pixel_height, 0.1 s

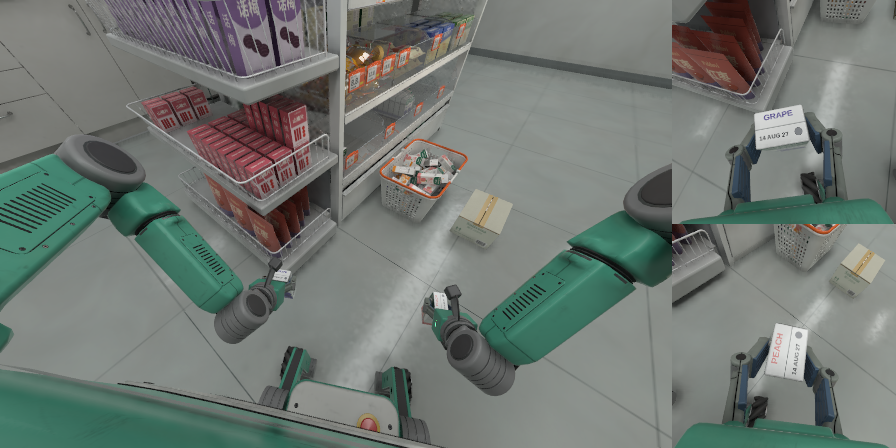R 266 591 216, 12 71 70, 99 0 -17, 36. L -152 591 289, 12 71 70, 99 0 -17, 47. Base. Head 10 50. Camera 822, 0 77 64, 100 0 0

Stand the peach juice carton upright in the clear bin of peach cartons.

R436304231500500500497 L282278231500500500498 B518461526 E500500
